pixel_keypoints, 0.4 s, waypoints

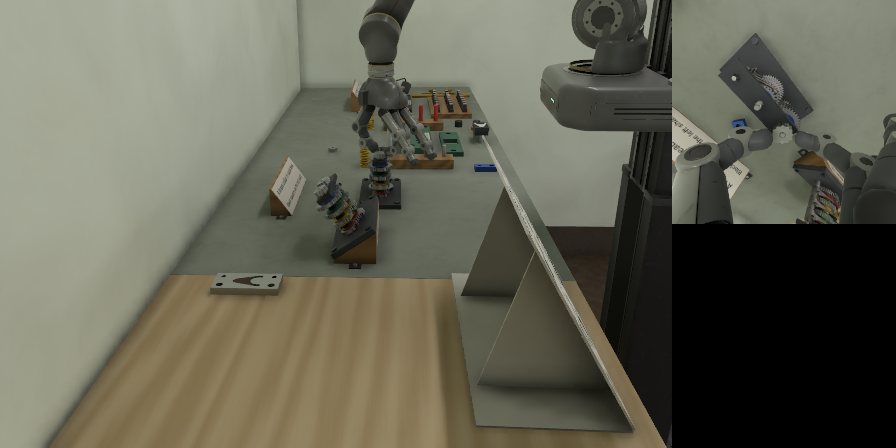R 105 -167 1511, 3 92 38, 69 26 -68, 26, tips 0 -26 158, 30 124 157, 0 23 160, -30 124 157. Base. Camera 552, -3 -92 -38

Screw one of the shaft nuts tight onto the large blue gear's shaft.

R544316500537390498550395502t500504500i500500500m500495500r500500500 B500500500
